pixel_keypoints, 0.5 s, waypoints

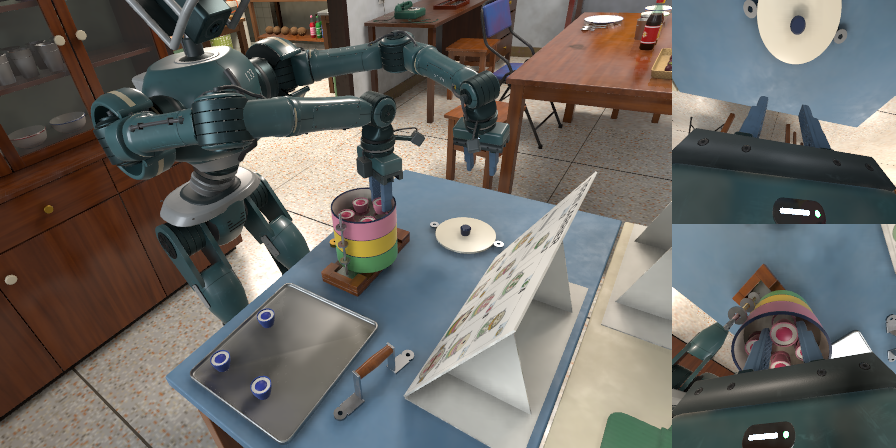R 100 -51 936, 11 81 57, 42 48 -77, 35. L 345 -135 1008, 26 66 71, -79 -27 54, 44. Base. Camera 667, -11 -81 -57

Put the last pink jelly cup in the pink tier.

R541402511539466508550482513 L642352500 B500500500
